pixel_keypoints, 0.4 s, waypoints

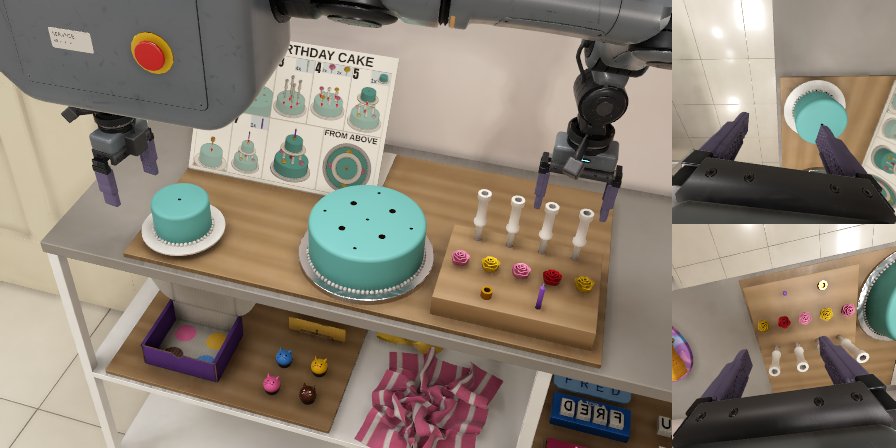R 386 -31 1299, -1 76 65, -95 -20 22, 94. L -365 -74 1417, 3 77 64, 48 -57 67, 94. Base. Camera 1054, 1 -76 -65

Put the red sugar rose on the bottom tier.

R736449543744539544701525536 L282352500 B500500500
